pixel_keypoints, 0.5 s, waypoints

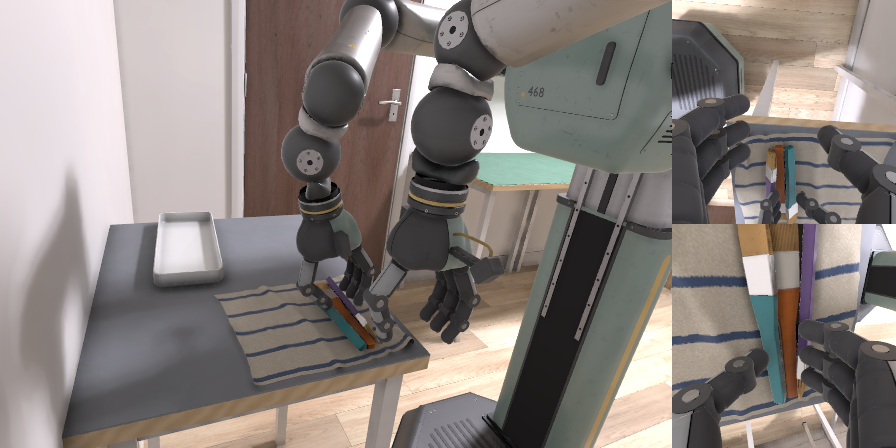R 4 110 636, 15 86 48, 87 -35 35, 25, tips 0 -22 145, 23 21 146, 0 20 147, -23 21 147. L 92 119 486, -9 93 37, -92 6 -39, 55, tips 0 37 145, 23 -36 146, 0 -36 146, -23 -36 146. Base. Camera 380, 9 -93 -36

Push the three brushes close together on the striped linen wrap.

R480525497485630501512608502t500499500i500501500m500501500r500501500 L593510500546655498603639502t500500500i500499500m500499500r500499500 B500500500
